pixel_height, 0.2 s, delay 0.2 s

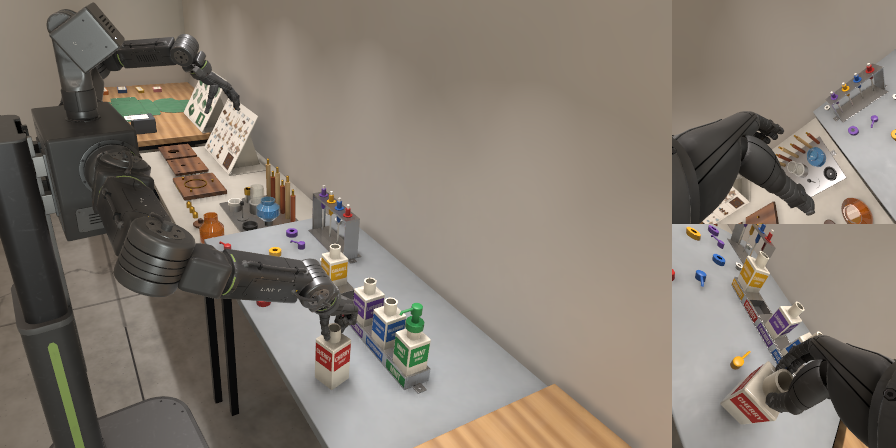R 22 695 863, 0 100 0, 60 0 80, 27, tips 13 18 105, 20 58 105, 5 58 105, -8 34 55, -18 33 50. L -335 413 1562, 0 100 0, -84 0 -55, 81, tips 13 10 103, 18 -89 104, 3 -90 105, -11 -90 102, -24 -88 86. Base. Camera 829, 2 45 89, 100 -4 0

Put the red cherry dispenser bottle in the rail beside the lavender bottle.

R333330133500500500482t501518495i499492498m500491498r500500498l500500498 L221108416 B500500500
